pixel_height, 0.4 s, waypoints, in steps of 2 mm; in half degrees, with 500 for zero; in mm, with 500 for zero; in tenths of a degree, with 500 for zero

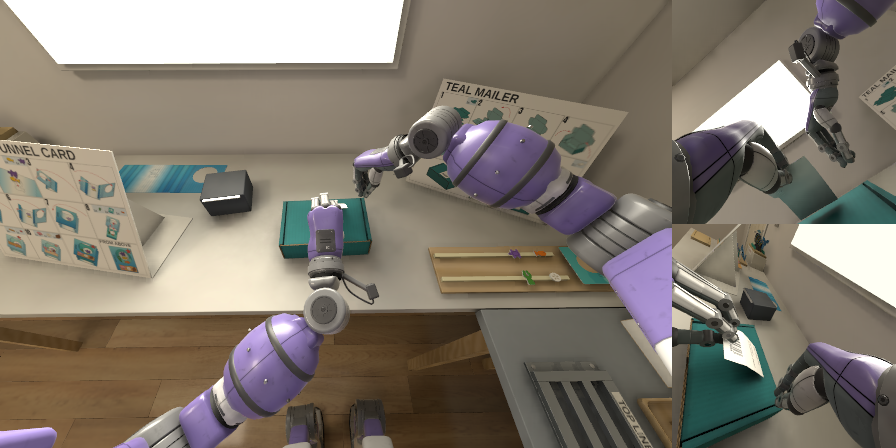R 72 408 401, -3 100 -4, -75 0 66, 0, tips 15 43 124, 21 53 126, 4 50 125, -12 51 122. L -12 381 324, -6 47 88, 3 88 -47, 0, tips 14 -43 123, 19 -53 125, 4 -54 124, -12 -50 120. Base. Camera 1329, 0 80 59, 100 0 0

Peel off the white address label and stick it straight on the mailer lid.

R364191461t500504499i500497499m500499499r500500500 L330216459500500500501t504484494i501514494m501506497r500501500 B500500500
